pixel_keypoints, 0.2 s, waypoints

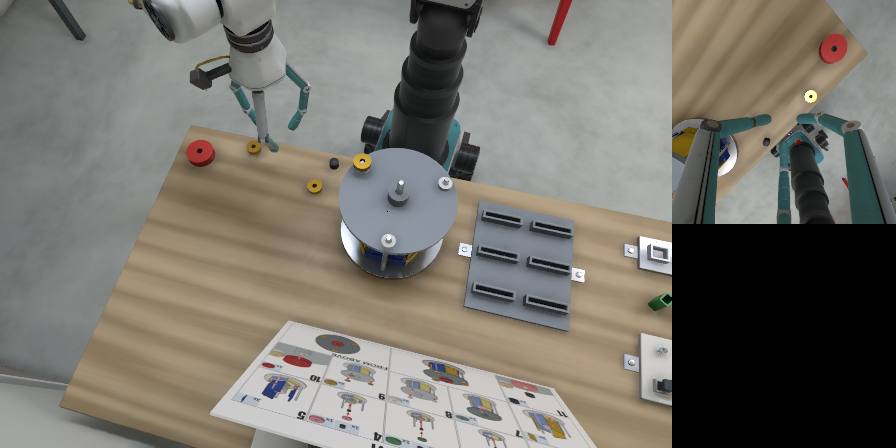R -102 -156 763, 3 41 91, 4 -91 41, 45, tips 0 -29 200, 25 15 200, -25 15 200. Camera 738, -3 -41 -91

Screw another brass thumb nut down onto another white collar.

R407298573430385565415347560t500500500i500500500m499500500
